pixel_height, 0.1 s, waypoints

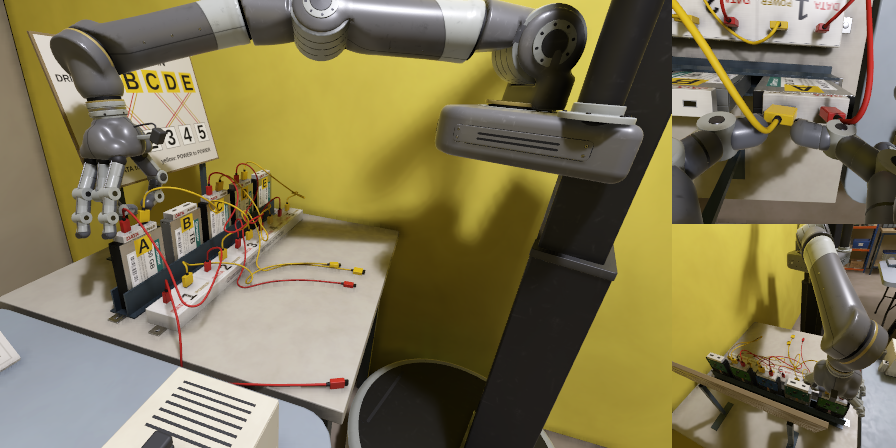R -371 260 615, 17 98 -5, -28 0 -96, 15, tips 0 -24 160, 30 95 177, 0 15 160, -30 95 177. Base. Camera 454, 3 39 92, 100 -8 0

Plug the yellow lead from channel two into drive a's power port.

R139208196496500505485t500509495i500500500m500489495r500500500 B500500500
